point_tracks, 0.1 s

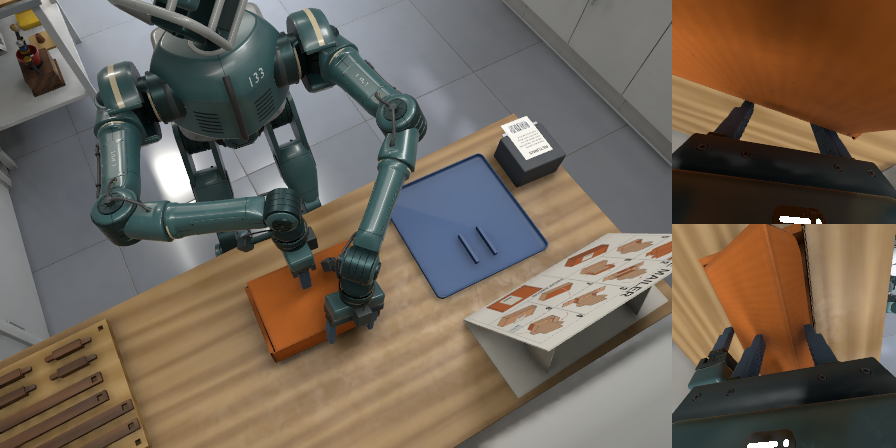R -74 96 1055, 8 58 81, -40 -72 56, 55. L 30 222 1077, -6 70 71, 90 -27 34, 80. Base. Camera 1121, -3 -46 -89
0: (290.1, 237.3, 0.958)
1: (305.9, 284.3, 1.034)
2: (292.6, 256.0, 1.076)
10: (354.6, 294.1, 0.993)
11: (370.2, 320.9, 1.095)
12: (328.0, 336.9, 1.060)
base: (0.000, 0.000, 0.000)

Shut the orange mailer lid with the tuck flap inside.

0: (290.1, 237.8, 0.958)
1: (305.9, 284.7, 1.034)
2: (292.7, 256.5, 1.076)
10: (354.4, 294.2, 0.993)
11: (370.1, 321.0, 1.095)
12: (327.9, 337.0, 1.060)
